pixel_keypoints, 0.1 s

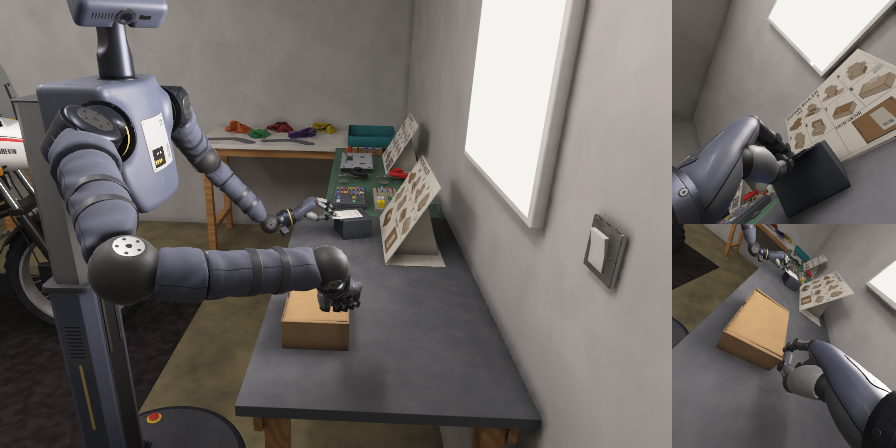R -6 200 984, 0 89 45, 21 -44 87, 0, tips 33 78 95, 29 110 121, 5 40 64, -10 37 59, -22 37 55. L -16 -33 1724, 87 29 40, -40 89 24, 0, tips 15 -40 124, 22 -52 126, 4 -52 125, -13 -50 123, -28 -49 109. Base. Camera 1487, 2 -93 -37

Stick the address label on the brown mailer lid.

R496566506494646503496637503t500500500i500500500m500500501r500500500l500500501 L465470500493488500496481500t502480491i498513494m500506498r501504498l500500500 B500500500
